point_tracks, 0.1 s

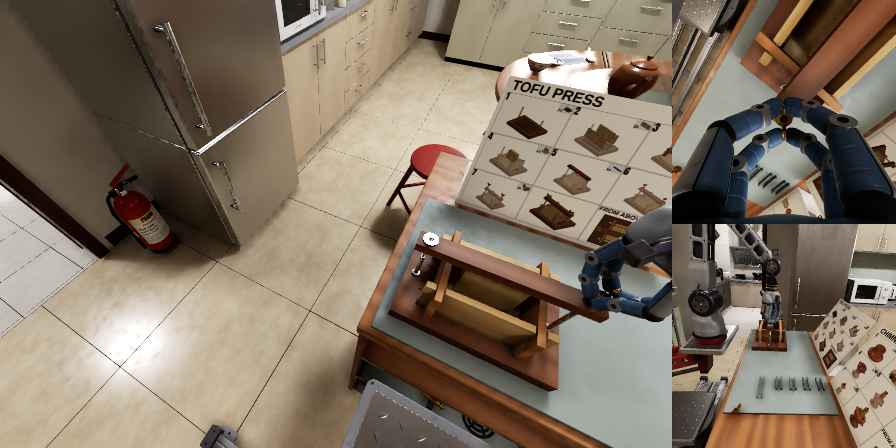R 375 95 381, -1 64 77, -24 -75 62, 0, tips 18 -7 145, 18 6 145, -18 7 146, -18 -7 146. Base. Camera 534, 0 -63 -78
0: (696.9, 241.2, 0.289)
1: (614.3, 299.1, 0.375)
2: (602.0, 286.0, 0.388)
3: (0.018, -0.007, 0.145)
4: (0.018, 0.006, 0.145)
5: (-0.018, 0.007, 0.146)
6: (-0.018, -0.007, 0.146)
base: (0.000, 0.000, 0.000)

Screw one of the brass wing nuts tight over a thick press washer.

0: (693.8, 242.9, 0.290)
1: (609.2, 300.2, 0.376)
2: (604.0, 286.8, 0.389)
3: (0.018, 0.014, 0.135)
4: (0.018, -0.022, 0.128)
5: (-0.018, -0.023, 0.128)
6: (-0.018, 0.022, 0.128)
